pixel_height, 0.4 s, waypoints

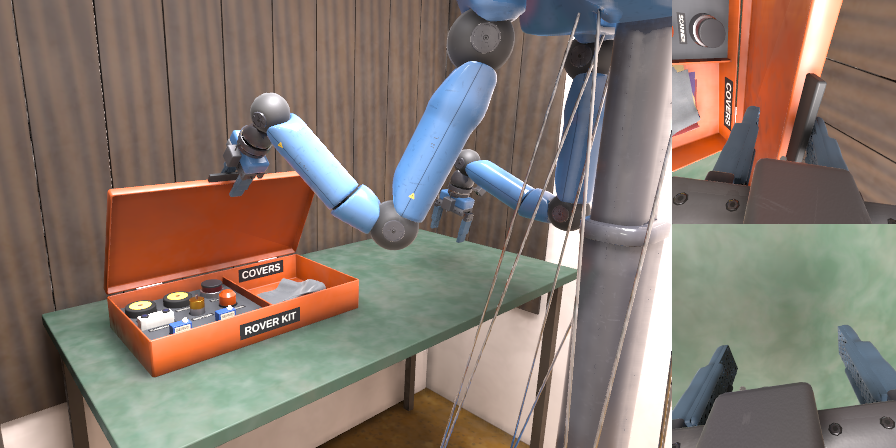R 347 380 1462, -15 97 18, -62 -24 75, 94. L -229 170 1080, -47 68 57, -43 -73 53, 44. Base. Camera 492, 0 24 97, 100 -1 0

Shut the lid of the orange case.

R447230112 L236192298501501500494 B500500500
